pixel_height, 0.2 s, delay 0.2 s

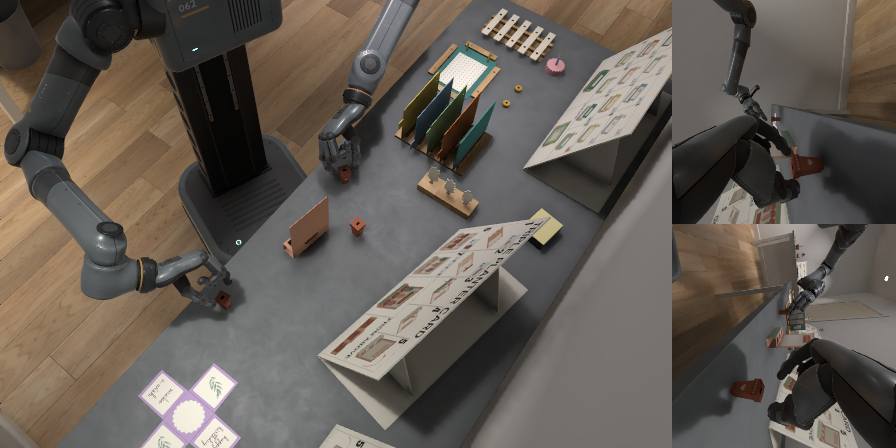R -234 1114 447, 64 68 -35, 60 -16 78, 20, tips 17 21 124, 26 72 125, 6 44 75, -13 40 67. L 15 1137 753, 24 68 -70, 88 15 45, 21, tips 17 -20 123, 26 -72 125, 6 -44 75, -13 -40 67. Camera 1195, 0 88 47, 100 0 0

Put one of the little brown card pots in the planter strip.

R218289081500500500499t500500500i500500500m500500500r500500500 L343167053500500500496t500496500i500503500m500500499r500500501
